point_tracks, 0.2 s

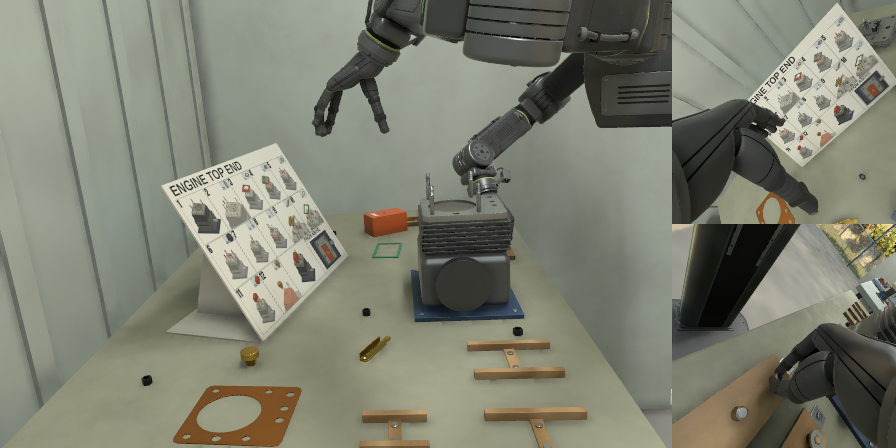R 352 49 1260, 8 96 28, 26 25 -93, 0, tips 12 31 104, 14 48 106, 6 37 58, -8 34 52, -18 33 47. L 29 -151 929, 8 96 27, 90 5 -43, 81, tips 13 10 103, 18 -89 104, 3 -90 105, -11 -90 102, -24 -88 86. Base. Camera 1184, -8 -96 -27
0: (500.0, 191.2, 1.227)
1: (497.6, 244.6, 1.269)
2: (502.5, 247.3, 1.250)
3: (0.012, 0.031, 0.104)
4: (0.014, 0.048, 0.106)
5: (0.006, 0.037, 0.058)
6: (-0.008, 0.034, 0.052)
7: (-0.018, 0.033, 0.047)
10: (347.5, 47.5, 0.896)
11: (383.3, 126.1, 0.907)
12: (324.7, 127.7, 0.951)
13: (0.013, 0.010, 0.103)
14: (0.018, -0.089, 0.104)
15: (0.003, -0.090, 0.105)
16: (-0.011, -0.090, 0.102)
17: (-0.024, -0.088, 0.086)
base: (0.000, 0.000, 0.000)

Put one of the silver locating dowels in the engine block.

0: (500.0, 190.8, 1.227)
1: (497.6, 244.3, 1.269)
2: (502.5, 247.0, 1.251)
3: (0.013, 0.038, 0.102)
4: (0.015, 0.040, 0.103)
5: (0.006, 0.037, 0.056)
6: (-0.008, 0.034, 0.050)
7: (-0.018, 0.033, 0.046)
10: (347.7, 47.5, 0.896)
11: (383.4, 126.1, 0.908)
12: (324.8, 127.6, 0.951)
